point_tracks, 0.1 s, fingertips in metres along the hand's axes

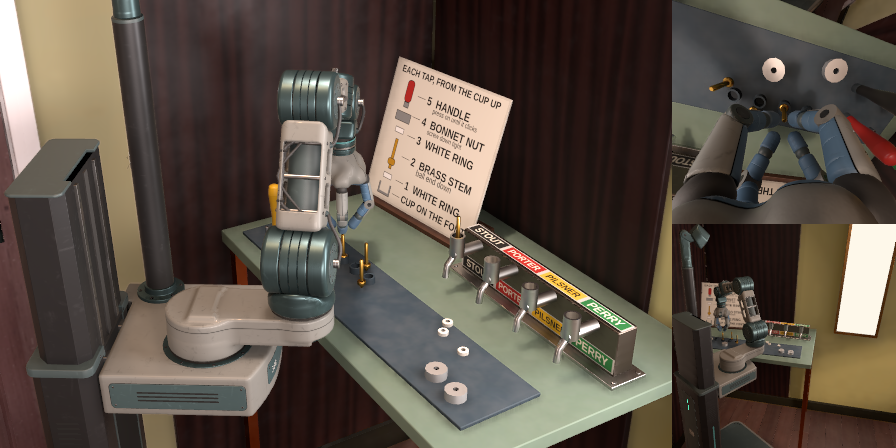R 13 -6 1964, 2 89 46, -1 -46 89, 22, tips 0 -21 157, 21 0 157, 0 21 157, -21 0 158. Base. Camera 1011, -2 -89 -46
0: (340.3, 167.1, 1.909)
1: (341.4, 225.0, 1.946)
2: (341.1, 215.5, 1.983)
3 thumb: (0.000, -0.021, 0.157)
4 index: (0.021, 0.000, 0.157)
5 middle: (0.000, 0.021, 0.157)
6 ring: (-0.021, 0.000, 0.158)
base: (0.000, 0.000, 0.000)

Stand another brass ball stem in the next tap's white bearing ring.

0: (340.4, 176.1, 1.918)
1: (341.5, 233.5, 1.955)
2: (341.2, 224.0, 1.992)
